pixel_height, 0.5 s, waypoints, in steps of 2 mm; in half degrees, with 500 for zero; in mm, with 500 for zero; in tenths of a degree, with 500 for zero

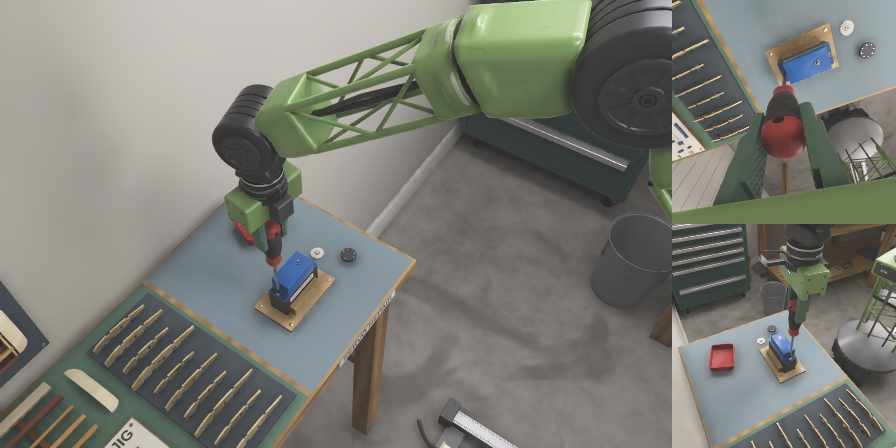R -110 800 593, 0 100 0, 68 0 73, 31. Base. Camera 1886, -1 79 62, 100 1 0

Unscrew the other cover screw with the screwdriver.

R271239541501406500469 B500500500
